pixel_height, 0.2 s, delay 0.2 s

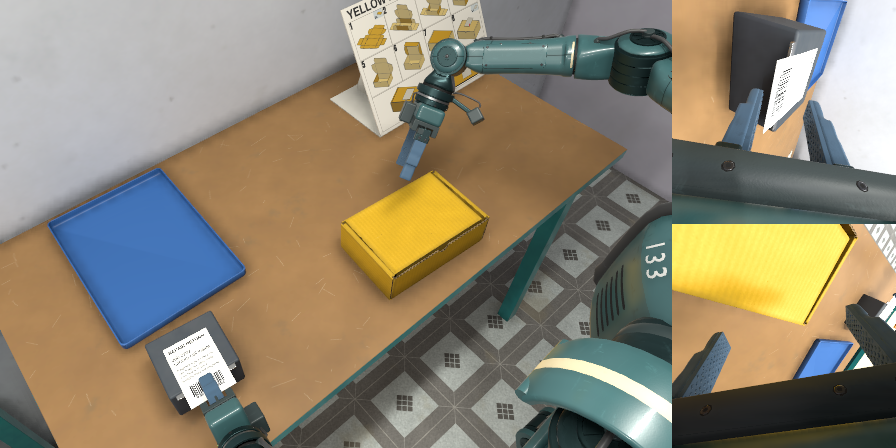R 127 722 722, -35 80 -49, -5 -54 -84, 110. L -189 787 306, -48 44 75, -24 -90 38, 40. Base. Camera 879, 0 78 63, 100 1 0

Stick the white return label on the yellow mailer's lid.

L212394091500500500460 B500500500
